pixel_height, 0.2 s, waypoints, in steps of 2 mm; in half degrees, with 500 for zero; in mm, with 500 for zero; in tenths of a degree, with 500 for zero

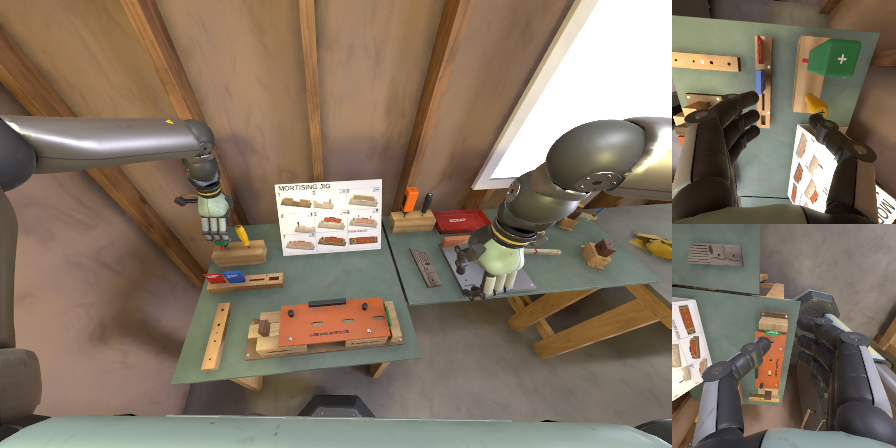R 290 439 242, 1 100 0, 28 0 -96, 30, tips 0 -25 145, 23 23 146, 0 23 146, -23 23 146. L -359 536 473, -12 99 -2, -8 1 100, 58, tips 0 39 145, 23 -37 147, 0 -36 147, -23 -37 147. Base. Camera 1648, 0 74 68, 100 0 0

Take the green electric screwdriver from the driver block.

R469278605500500500501t500500500i500500500m500500500r500500500 L214221555502499502501t500499500i500500500m500500500r500500500 B500500500
